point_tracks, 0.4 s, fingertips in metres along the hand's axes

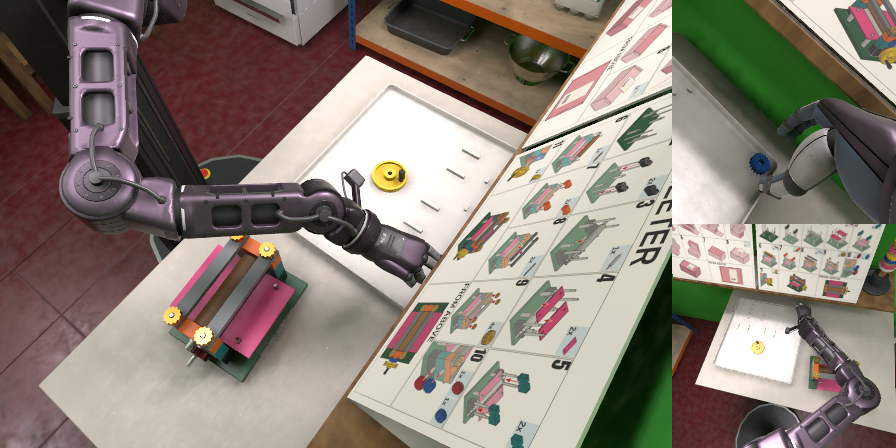R 125 67 727, 34 47 81, 86 19 -47, 51, tips 12 7 105, 20 71 106, 6 71 105, -8 34 56, -18 33 50. Base. Camera 802, -4 -48 -88
0: (397.3, 230.1, 0.629)
1: (393.8, 260.6, 0.743)
2: (437.2, 271.1, 0.710)
3 thumb: (0.012, 0.007, 0.105)
4 index: (0.020, 0.071, 0.106)
5 middle: (0.006, 0.071, 0.105)
6 ring: (-0.008, 0.034, 0.056)
7 little: (-0.018, 0.033, 0.050)
base: (0.000, 0.000, 0.000)

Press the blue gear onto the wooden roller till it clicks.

0: (423.4, 251.6, 0.662)
1: (418.5, 284.9, 0.770)
2: (461.3, 294.0, 0.734)
7 little: (-0.017, 0.032, 0.049)
